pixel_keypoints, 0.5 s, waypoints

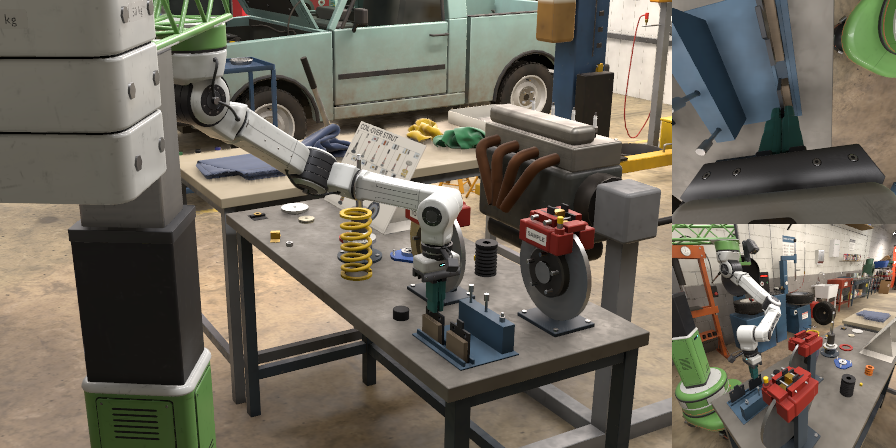R 225 184 1991, 1 95 33, -90 16 -42, 5. Base. Camera 1665, -2 -95 -32

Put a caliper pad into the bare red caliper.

R599530496601603495595606497 B500500500
